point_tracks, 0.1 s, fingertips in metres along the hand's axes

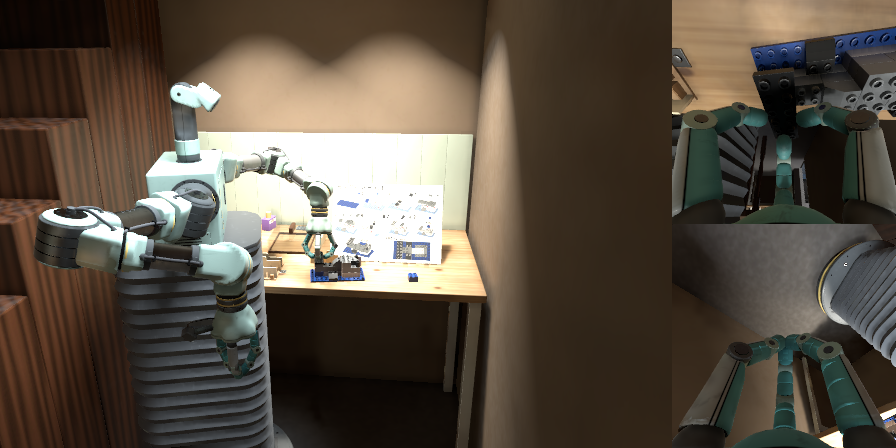R -198 299 1055, 2 94 34, -1 -34 94, 0, tips 0 -6 146, 7 6 146, -6 6 147. L -59 122 1811, -1 100 7, 90 -2 44, 31, tips 0 23 133, 23 -15 133, -17 -10 131. Base. Camera 810, -1 -94 -34
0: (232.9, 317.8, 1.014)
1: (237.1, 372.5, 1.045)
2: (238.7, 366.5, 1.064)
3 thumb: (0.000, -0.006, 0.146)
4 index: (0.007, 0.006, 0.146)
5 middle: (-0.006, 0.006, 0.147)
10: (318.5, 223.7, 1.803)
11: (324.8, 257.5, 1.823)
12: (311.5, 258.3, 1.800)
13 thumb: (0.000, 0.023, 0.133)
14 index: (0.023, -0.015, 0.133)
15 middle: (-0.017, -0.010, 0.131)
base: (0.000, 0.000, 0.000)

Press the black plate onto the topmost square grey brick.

0: (233.1, 317.7, 1.014)
1: (237.2, 372.4, 1.046)
2: (238.9, 366.5, 1.064)
3 thumb: (0.000, -0.002, 0.145)
4 index: (0.002, 0.004, 0.144)
5 middle: (-0.001, 0.003, 0.145)
10: (317.9, 224.1, 1.803)
11: (322.3, 258.1, 1.818)
12: (312.9, 258.6, 1.803)
13 thumb: (0.000, 0.019, 0.131)
14 index: (0.019, -0.008, 0.130)
